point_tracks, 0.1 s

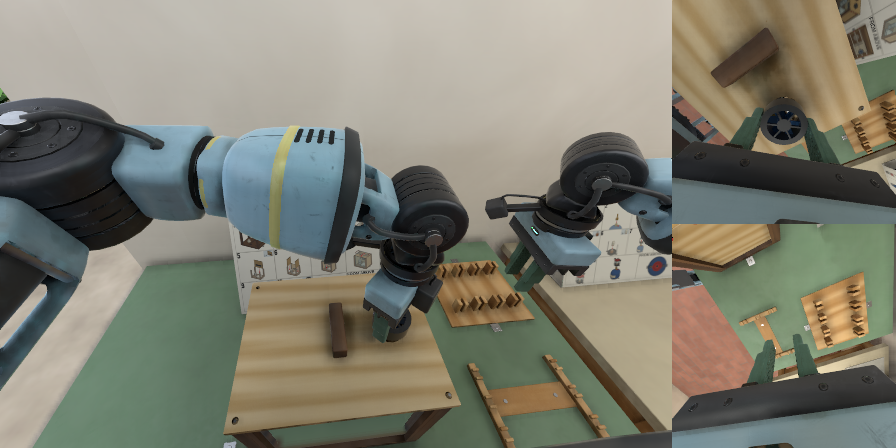R 320 92 430, 2 76 65, 7 -64 76, 26. L 87 146 383, 0 77 64, 64 -49 59, 56. Base. Head -6 40. Camera 659, 0 -76 -64
0: (556.3, 223.2, 0.352)
1: (524.4, 286.5, 0.412)
2: (511.3, 265.3, 0.447)
10: (404.7, 265.8, 0.306)
11: (402.4, 299.7, 0.405)
12: (377.6, 334.9, 0.360)
base: (0.000, 0.000, 0.000)
head: (-0.098, 0.701)

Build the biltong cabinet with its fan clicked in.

0: (556.3, 223.3, 0.353)
1: (524.4, 286.6, 0.412)
2: (511.3, 265.4, 0.447)
10: (404.3, 266.2, 0.308)
11: (400.6, 301.9, 0.404)
12: (379.1, 332.3, 0.365)
head: (-0.099, 0.703)
